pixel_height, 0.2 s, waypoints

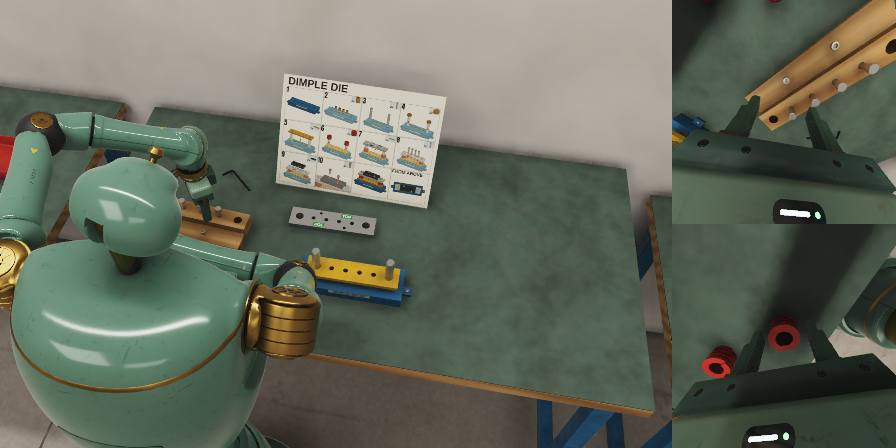R -361 1327 799, 0 100 0, 42 0 -91, 58. L -322 1221 993, 0 100 0, -44 0 90, 65. Base. Camera 1352, 0 79 61, 100 0 0

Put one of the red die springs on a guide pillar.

R182297025501500500500 L201205132500500500500
